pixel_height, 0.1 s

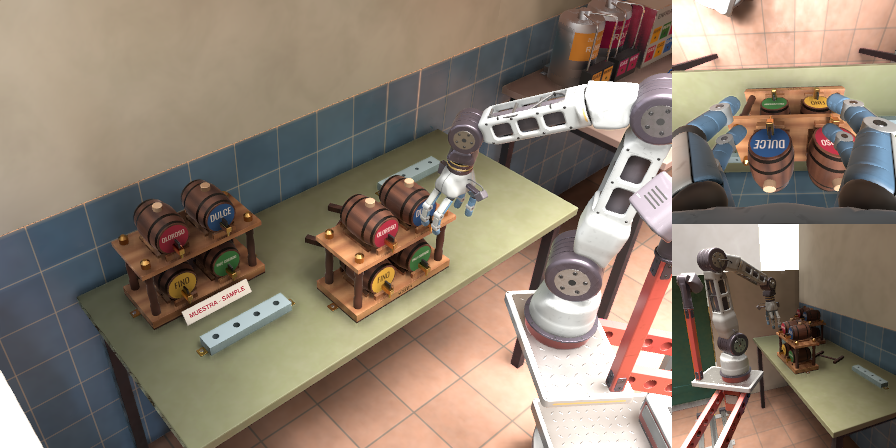R 273 1024 1301, -6 99 8, -78 0 -63, 92, tips 19 -54 146, 18 54 147, -18 54 147, -18 -54 147. Base. Camera 1329, 0 63 78, 100 0 0

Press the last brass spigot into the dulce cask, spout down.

R452215329505499504517t500491500i500509500m500509500r500491500
